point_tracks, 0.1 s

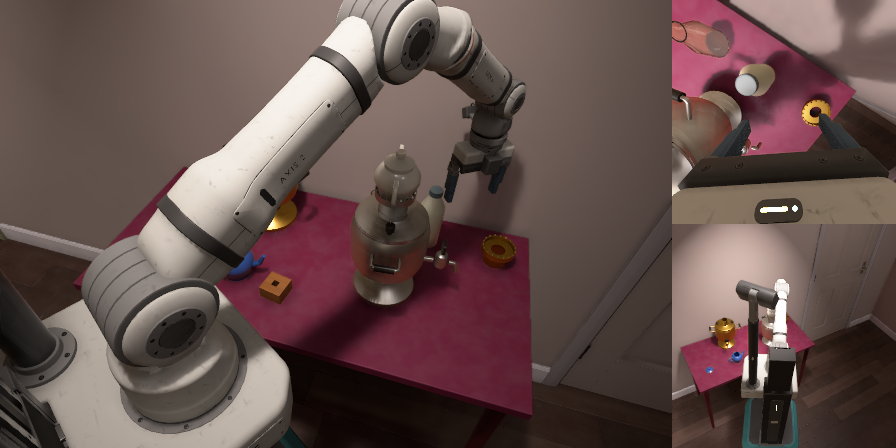R 294 -71 941, -2 73 69, 95 -19 23, 99. Base. Camera 785, 1 -73 -69
0: (484.5, 143.1, 0.858)
1: (445.8, 195.2, 0.927)
2: (493.9, 185.6, 0.954)
base: (0.000, 0.000, 0.000)

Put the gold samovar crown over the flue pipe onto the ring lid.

0: (501.3, 160.8, 0.874)
1: (462.5, 210.9, 0.943)
2: (509.4, 200.8, 0.970)
